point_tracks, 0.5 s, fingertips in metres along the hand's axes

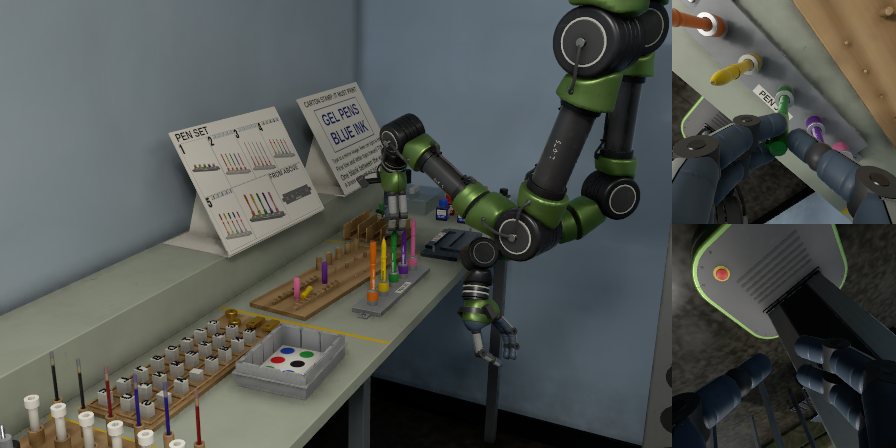R 375 298 1746, 48 87 10, 77 -47 44, 17, tips 0 -18 145, 12 16 147, -12 16 147. L 130 8 1777, 2 96 26, -23 -25 94, 3, tips 0 11 145, 12 -7 146, -12 -12 146. Base. Camera 1545, 0 -95 -30
0: (477.6, 309.8, 1.733)
1: (496.7, 360.4, 1.738)
2: (507.7, 351.4, 1.754)
3 thumb: (0.000, -0.018, 0.145)
4 index: (0.012, 0.016, 0.147)
5 middle: (-0.012, 0.016, 0.147)
10: (391.8, 175.0, 1.745)
11: (390.4, 225.2, 1.788)
12: (393.4, 227.8, 1.766)
13 thumb: (0.000, 0.011, 0.145)
14 index: (0.012, -0.007, 0.146)
15 middle: (-0.012, -0.012, 0.146)
base: (0.000, 0.000, 0.000)

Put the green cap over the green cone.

0: (477.7, 309.8, 1.733)
1: (496.7, 360.4, 1.738)
2: (507.8, 351.4, 1.754)
5 middle: (-0.012, 0.016, 0.146)
10: (393.3, 181.9, 1.745)
11: (390.5, 230.7, 1.796)
12: (395.0, 235.0, 1.764)
13 thumb: (0.000, 0.018, 0.145)
14 index: (0.012, -0.016, 0.146)
15 middle: (-0.012, -0.019, 0.147)
